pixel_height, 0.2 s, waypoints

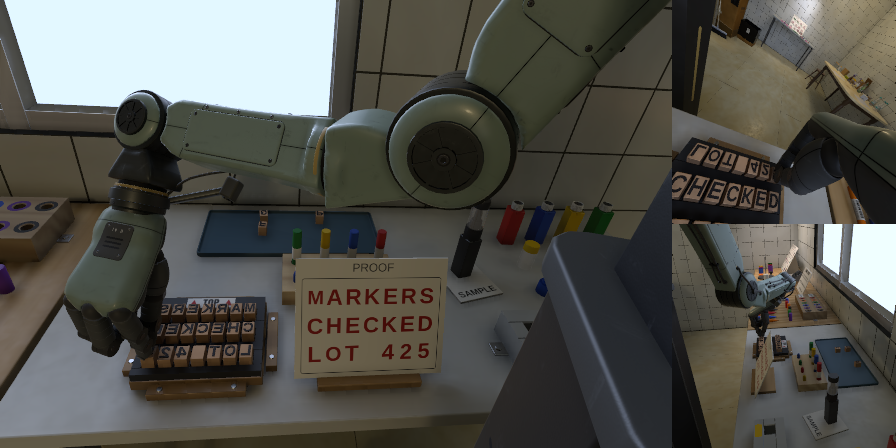R -206 410 343, 0 100 1, -21 1 -98, 0, tips 19 49 149, 23 62 150, 8 52 88, -14 49 78. Base. Camera 470, 4 54 84, 100 -8 0

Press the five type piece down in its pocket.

R145343057499501499500t502514495i503483494m500500497r500500496 B500500500
